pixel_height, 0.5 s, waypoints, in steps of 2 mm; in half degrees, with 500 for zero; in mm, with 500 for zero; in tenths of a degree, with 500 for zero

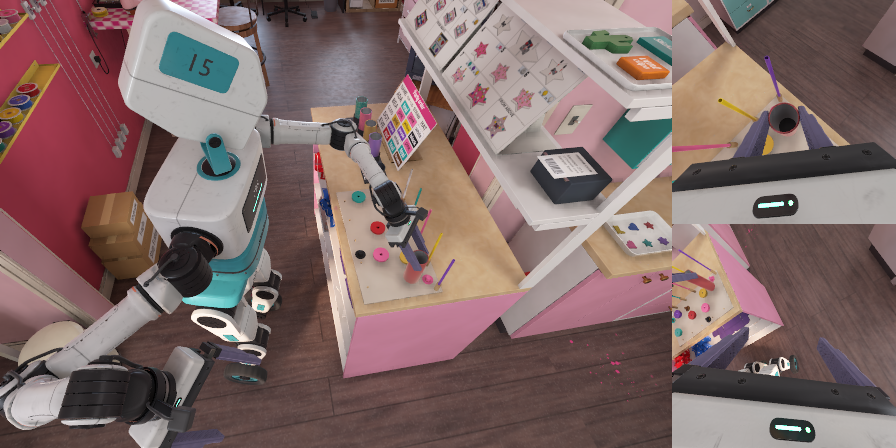R -157 687 121, 44 89 15, -41 34 -85, 128. L 295 872 536, 51 82 -27, -48 0 -88, 53. Base. Camera 1878, 3 80 60, 100 -4 0

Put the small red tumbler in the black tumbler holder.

R233395596 L406210521500502500490 B500500500
